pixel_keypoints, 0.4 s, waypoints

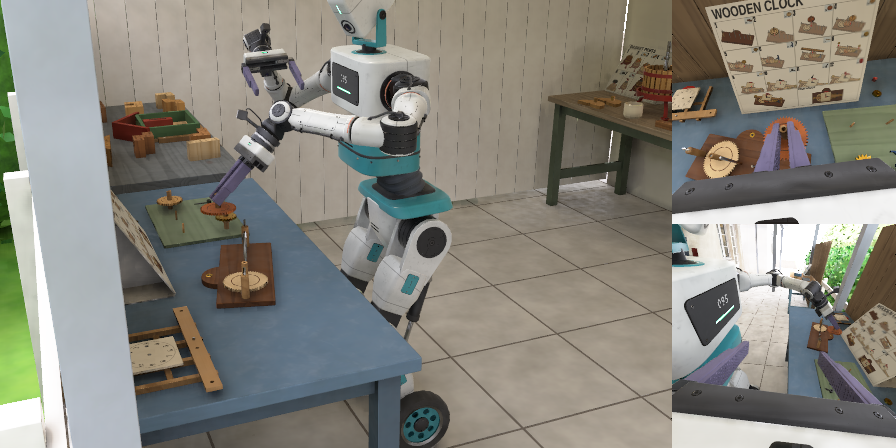R -168 -403 2294, 34 68 -65, -94 18 -30, 128. L -290 -64 1895, -63 77 -2, -42 -32 85, 13. Base. Camera 784, -1 -93 -36

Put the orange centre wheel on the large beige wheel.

R431262500466291500418300500 L436417443403477436407481441
